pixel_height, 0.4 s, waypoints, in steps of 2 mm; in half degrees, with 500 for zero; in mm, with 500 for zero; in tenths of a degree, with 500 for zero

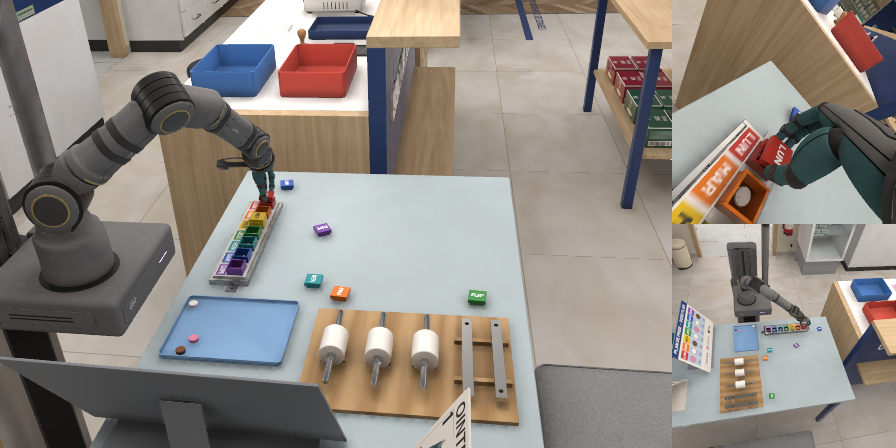R -209 790 1476, 0 100 0, 14 0 99, 28, tips 10 19 104, 19 59 105, 3 61 105. Base. Camera 1682, -3 51 86, 100 5 0

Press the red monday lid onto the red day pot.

R265197440500500500485t505529490i498482494m500489497 B500500500
